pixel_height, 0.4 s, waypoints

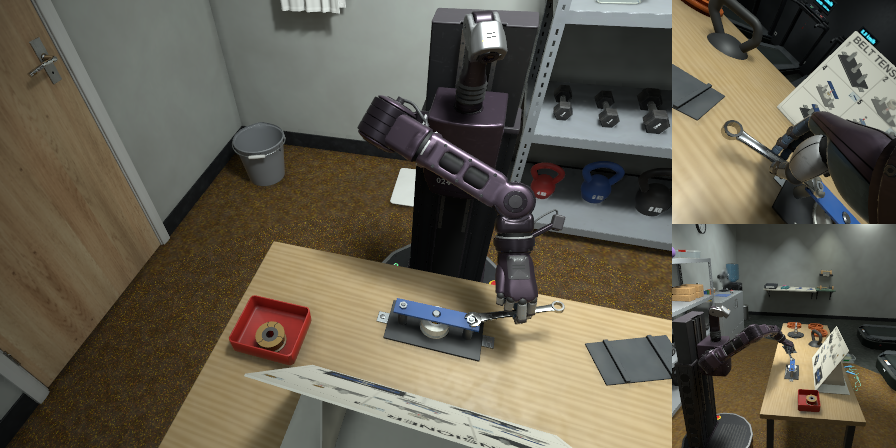R 275 695 445, 7 100 -7, -10 -6 -99, 8, tips 12 28 105, 21 48 106, 6 49 105, -9 36 47, -18 35 42. Base. Camera 771, -5 71 70, 100 8 0

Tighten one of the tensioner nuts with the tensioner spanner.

R519313077500509500492t505521492i498493497m498491495r500500500l500500500 B500500500
